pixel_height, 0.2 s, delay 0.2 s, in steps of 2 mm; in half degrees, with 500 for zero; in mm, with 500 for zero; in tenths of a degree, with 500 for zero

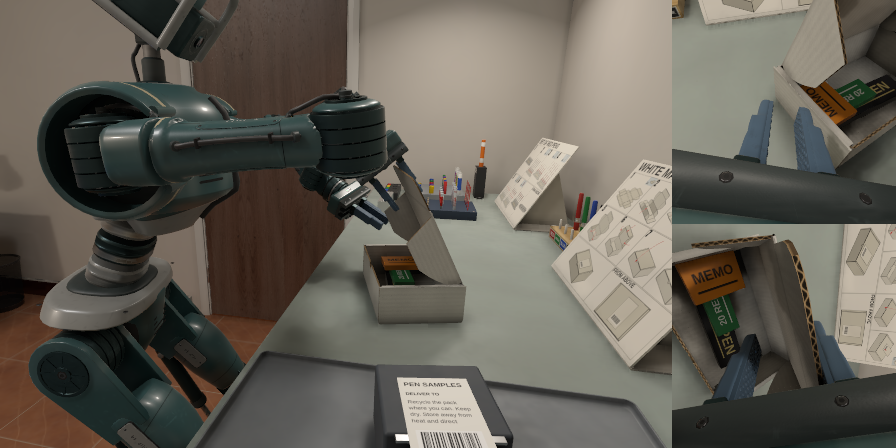R 137 164 802, 62 78 3, 78 -62 4, 46. L 108 254 942, 78 44 -45, -57 20 -80, 22. Base. Camera 1165, 0 27 96, 100 -1 0

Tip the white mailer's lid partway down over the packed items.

R404195501500500500499 L389222454515527516500 B500500500
